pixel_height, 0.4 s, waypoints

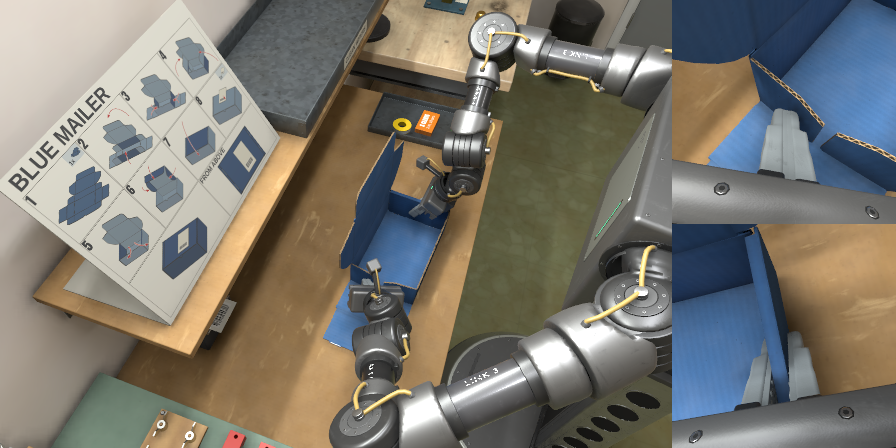R 206 1032 806, -42 88 20, 43 0 90, 9. L 71 1019 579, -14 66 74, 99 15 5, 0. Base. Camera 1073, 0 80 59, 100 0 0

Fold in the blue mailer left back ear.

R414209041500501500491 L368258062480495519500 B500500500
